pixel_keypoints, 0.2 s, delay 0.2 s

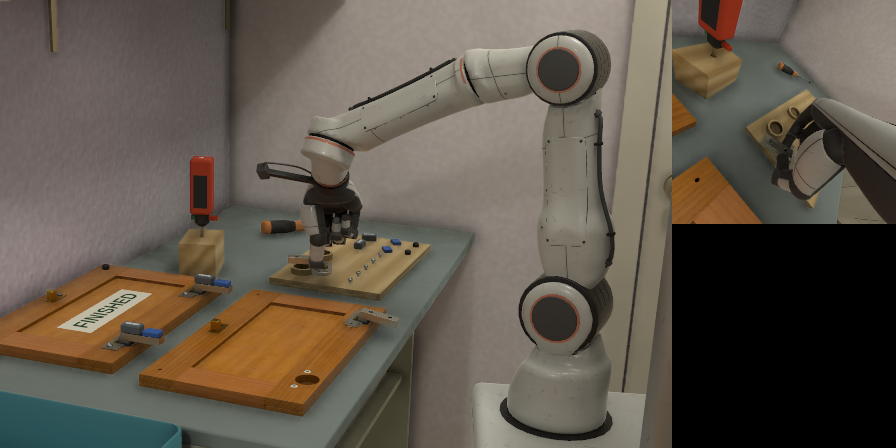R -36 78 1772, -4 96 27, 2 -27 96, 3, tips 25 49 154, 26 83 156, 9 64 89, -14 61 80, -31 59 72. Camera 1391, 3 -96 -26

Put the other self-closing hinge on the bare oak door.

R482477473481575475478571472t501508497i501492496m500499501r499500500l501500500
